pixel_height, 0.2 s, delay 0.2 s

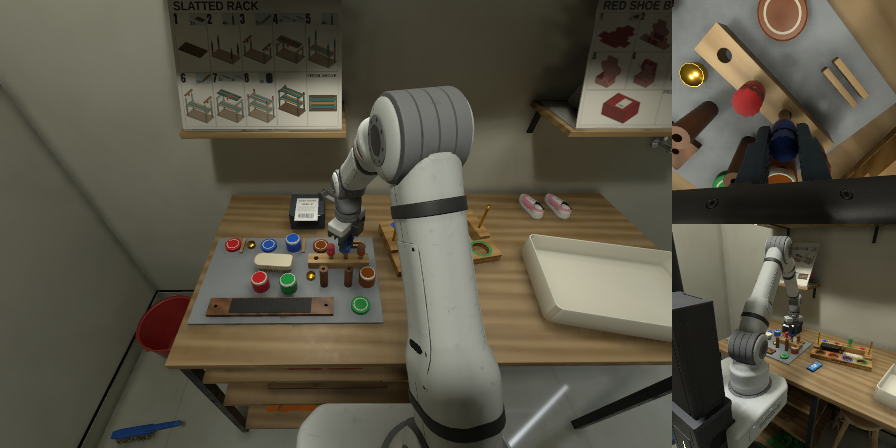R 30 638 568, 0 100 0, 61 0 79, 22. Base. Head 0 44. Camera 733, 0 69 72, 100 0 0

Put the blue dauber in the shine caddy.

R351224170500506500490
